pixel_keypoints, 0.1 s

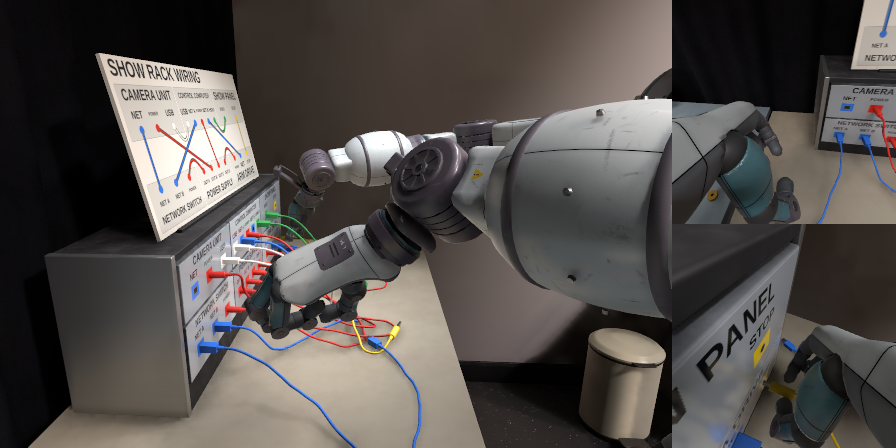R -134 50 1340, -31 94 10, 4 -9 100, 13, tips 24 35 133, 26 81 135, 9 55 90. L -40 128 581, -15 74 66, 94 -10 32, 21, tips 24 -29 133, 25 -87 135, 9 -54 92. Base. Camera 1275, -1 -96 -26

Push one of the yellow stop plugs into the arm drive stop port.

R470468499455526503455524497t500501500i500500500m500499503 L479552501485644502450653499t501499500i500499500m500500500 B500500500
